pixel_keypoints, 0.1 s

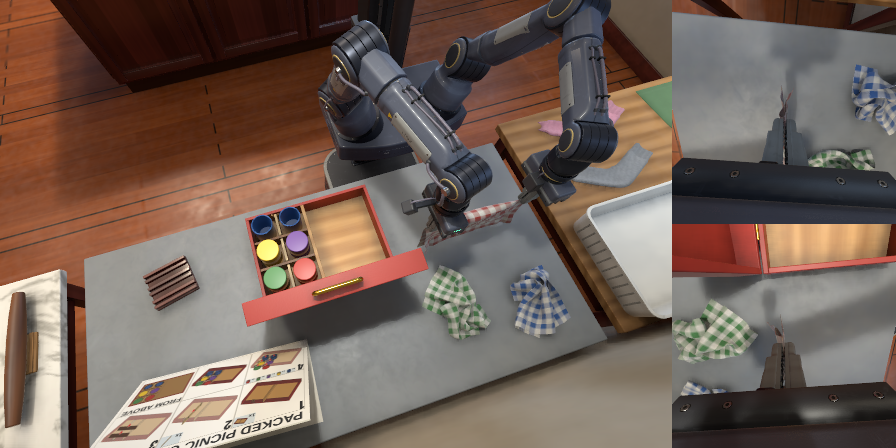R 229 3 800, 1 37 93, -30 -88 36, 2. L 461 -64 824, 2 38 93, 30 88 -36, 2. Base. Camera 1730, -2 -38 -93

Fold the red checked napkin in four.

R610468500596505502594496499 L715421500688463502686455498 B500500500
